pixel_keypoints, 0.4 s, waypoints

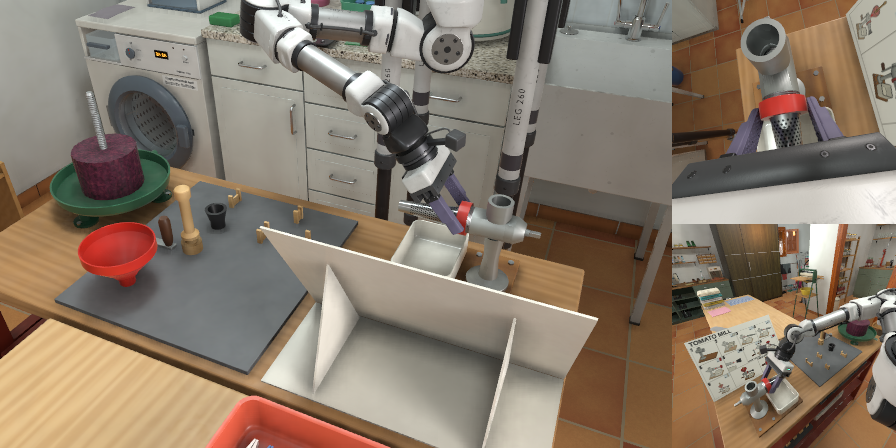R 214 -15 1014, 58 77 26, -41 56 -72, 58. Base. Camera 1558, -1 -81 -58

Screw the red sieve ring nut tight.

R582410490627468494616506508 B500500500
